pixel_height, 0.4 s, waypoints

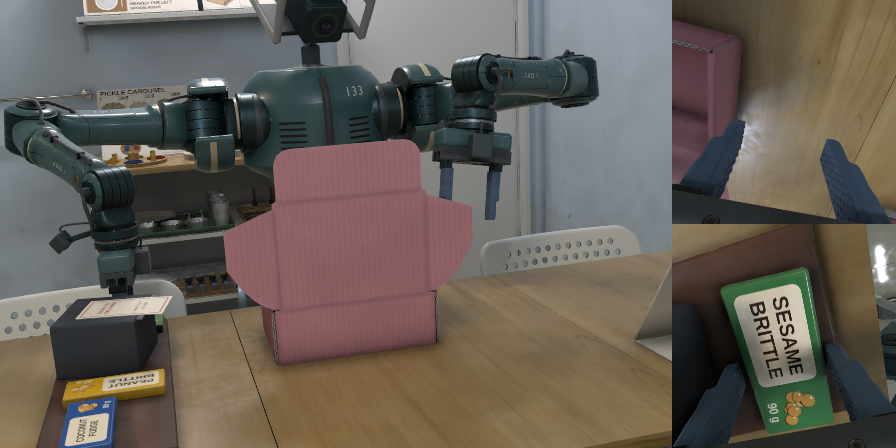R -343 372 1108, 0 100 0, -18 0 98, 64. L 188 240 1152, -12 97 -23, 97 16 17, 60. Base. Camera 398, -1 21 98, 100 6 0

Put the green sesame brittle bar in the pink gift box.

R126322026500499500483 B500500500
